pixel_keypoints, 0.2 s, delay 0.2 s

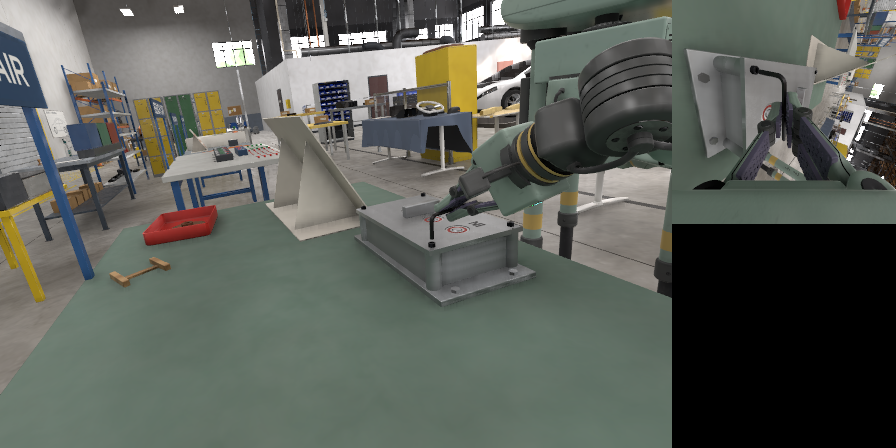R 168 -23 522, -28 31 91, -38 -91 19, 4. Base. Camera 1139, -12 -94 -30

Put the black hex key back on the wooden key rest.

R654385492611464496605446498 B500500500
